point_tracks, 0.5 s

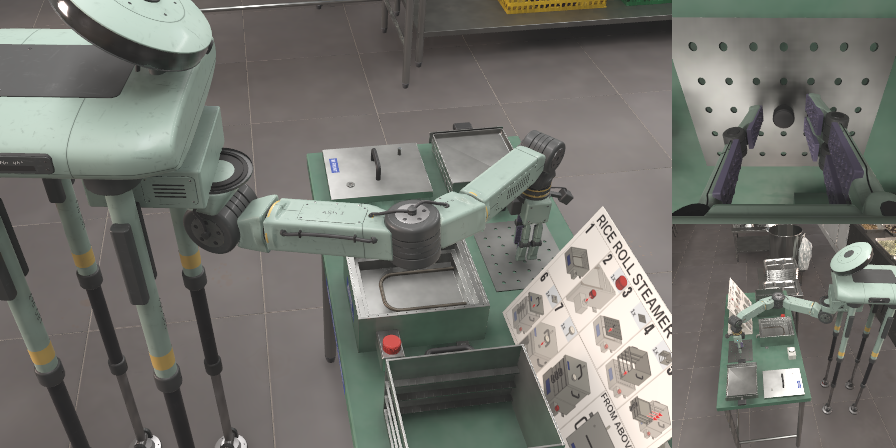R 406 44 1617, 1 76 65, 12 65 -75, 44. Base. Camera 1125, -1 -76 -65
0: (530.5, 200.4, 1.539)
1: (517.0, 233.6, 1.641)
2: (526.3, 253.3, 1.593)
base: (0.000, 0.000, 0.000)

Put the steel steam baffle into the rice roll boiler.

0: (530.0, 202.1, 1.542)
1: (519.5, 241.1, 1.629)
2: (523.0, 248.5, 1.611)
